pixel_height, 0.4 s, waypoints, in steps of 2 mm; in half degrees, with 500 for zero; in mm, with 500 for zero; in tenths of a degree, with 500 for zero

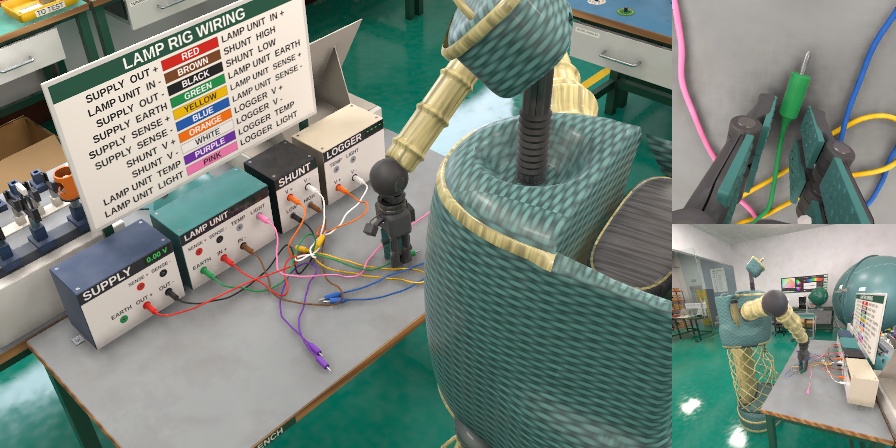R 46 1262 1465, 5 100 3, 41 0 -91, 23. Base. Camera 2064, -5 62 78, 100 8 0

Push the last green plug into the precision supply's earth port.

R397254400500500500477 B500500500
